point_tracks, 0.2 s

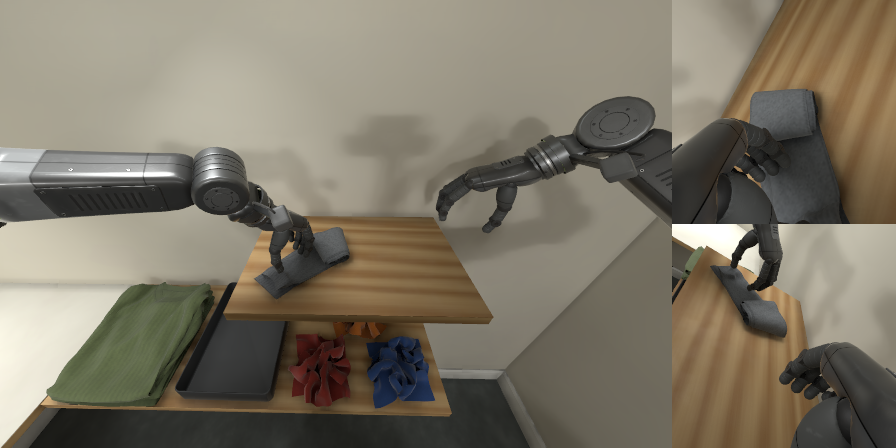R 260 -8 449, -13 78 61, -93 -31 20, 70, tips 14 4 124, 21 89 125, 4 89 126, -13 89 122, -27 89 109. L -92 73 473, -5 85 52, -62 38 -68, 52, tips 16 -13 125, 21 -80 125, 4 -81 126, -12 -81 121, -27 -82 109. Base. Head 0 35. Camera 707, 0 -81 -58
0: (499.4, 162.7, 0.375)
1: (488.4, 226.3, 0.440)
2: (441.6, 212.4, 0.458)
3: (0.014, 0.004, 0.124)
4: (0.021, 0.089, 0.125)
5: (0.004, 0.089, 0.126)
6: (-0.013, 0.089, 0.122)
7: (-0.027, 0.089, 0.109)
10: (288.5, 207.1, 0.411)
11: (278.0, 266.3, 0.449)
12: (303.9, 249.5, 0.498)
13: (0.016, -0.013, 0.125)
14: (0.021, -0.080, 0.125)
15: (0.004, -0.081, 0.126)
16: (-0.012, -0.081, 0.121)
17: (-0.027, -0.082, 0.109)
base: (0.000, 0.000, 0.000)
head: (0.001, 0.618)

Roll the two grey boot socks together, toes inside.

0: (499.5, 162.7, 0.375)
1: (488.4, 226.4, 0.440)
2: (441.6, 212.4, 0.457)
3: (0.015, 0.004, 0.124)
5: (0.004, 0.090, 0.126)
6: (-0.012, 0.089, 0.122)
7: (-0.028, 0.092, 0.108)
10: (288.7, 205.1, 0.409)
11: (276.8, 265.6, 0.444)
12: (305.3, 247.4, 0.498)
13: (0.015, -0.007, 0.125)
14: (0.021, -0.086, 0.125)
15: (0.004, -0.087, 0.126)
16: (-0.012, -0.087, 0.121)
17: (-0.027, -0.088, 0.109)
